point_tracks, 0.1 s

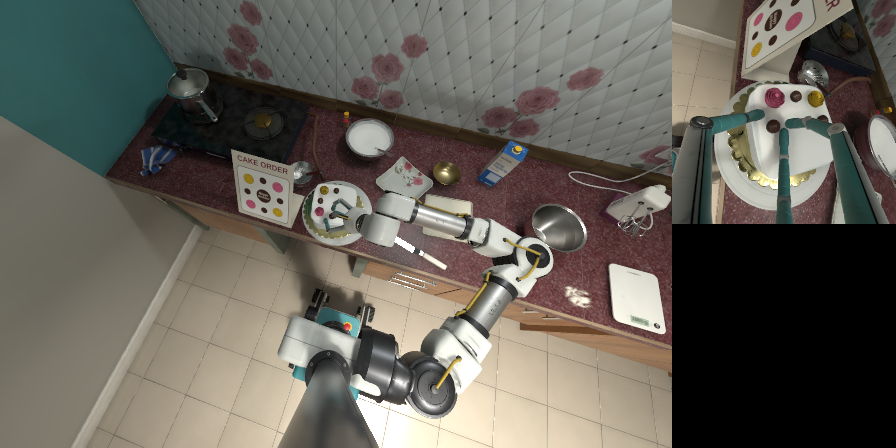R -7 -43 885, -43 -21 88, 69 -70 17, 26, tips 0 -40 199, 8 4 199, -8 4 200. Base. Camera 959, 0 -36 -93
0: (348.9, 217.3, 0.779)
1: (328.6, 215.4, 0.881)
2: (337.4, 206.7, 0.889)
3: (0.000, -0.040, 0.199)
4: (0.008, 0.004, 0.199)
5: (-0.008, 0.004, 0.200)
base: (0.000, 0.000, 0.000)

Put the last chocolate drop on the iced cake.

0: (354.2, 213.2, 0.749)
1: (333.4, 211.1, 0.852)
2: (342.8, 202.5, 0.859)
4: (0.007, 0.004, 0.200)
5: (-0.008, 0.005, 0.199)
